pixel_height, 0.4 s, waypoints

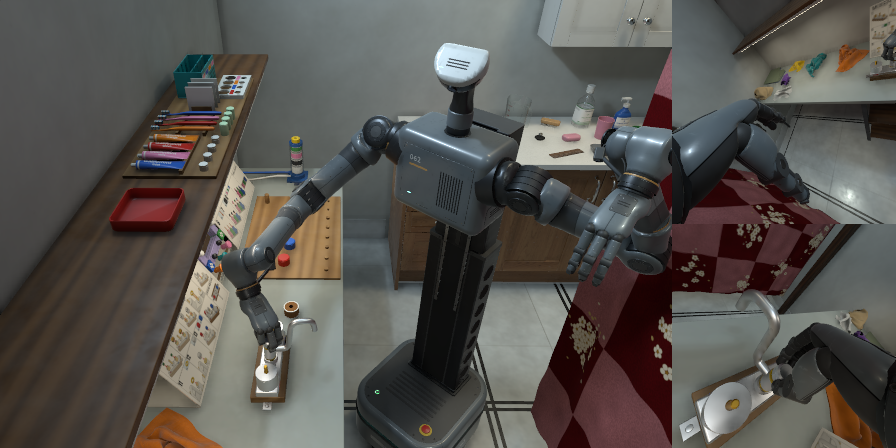R -174 1032 879, 0 100 1, 55 0 -84, 23, tips 16 27 123, 25 65 125, 6 68 125, -13 40 63. L 486 613 725, 0 100 0, 69 0 72, 96, tips 17 13 122, 29 -106 123, 6 -107 125, -18 -107 121. Base. Camera 1158, 0 60 80, 100 0 0

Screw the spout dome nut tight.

R269338127499598500485t502519494i499490497m500490497r500501495 L590255545 B500500500
